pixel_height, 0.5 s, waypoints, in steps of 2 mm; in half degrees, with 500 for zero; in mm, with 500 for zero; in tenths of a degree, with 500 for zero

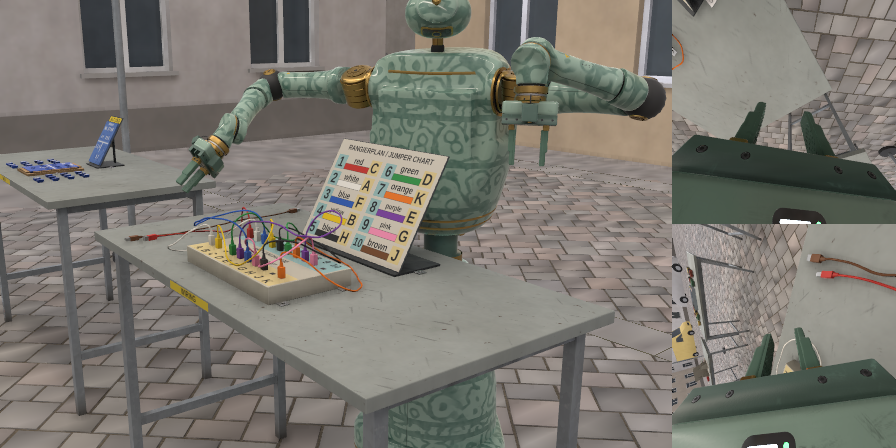R -413 380 1972, -59 66 -46, 22 68 70, 30. L 399 249 1540, -5 99 -16, 97 1 -25, 50. Base. Camera 1395, 0 24 97, 100 1 0

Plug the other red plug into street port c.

R161199483539454543500 L526159573 B500500500
